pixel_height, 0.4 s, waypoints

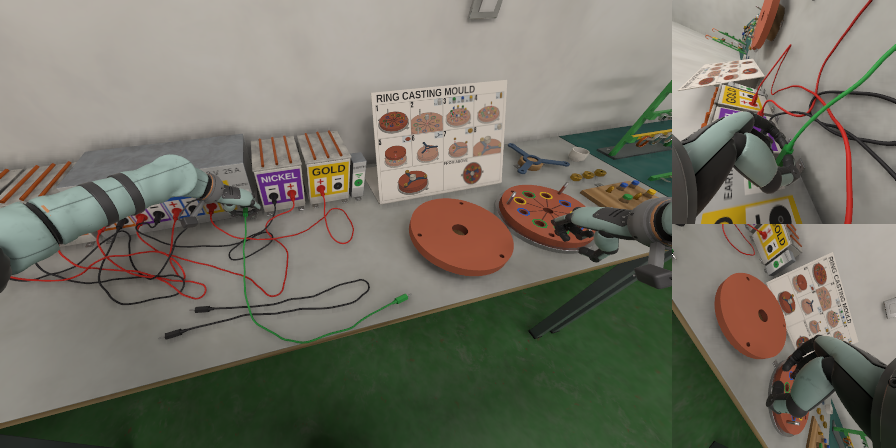R 413 348 284, 28 96 11, -37 0 93, 9, tips 14 24 91, 15 55 91, 6 37 62. L -233 460 486, -11 94 33, -95 0 -30, 2, tips 14 -28 91, 17 -47 91, 6 -38 52. Base. Head 0 34. Camera 508, 0 72 70, 100 0 0

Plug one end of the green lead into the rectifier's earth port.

R573246160500500500501t500500500i500500500m500500500 L246209048500499500498t501493497i500507496m500500500 B500500500
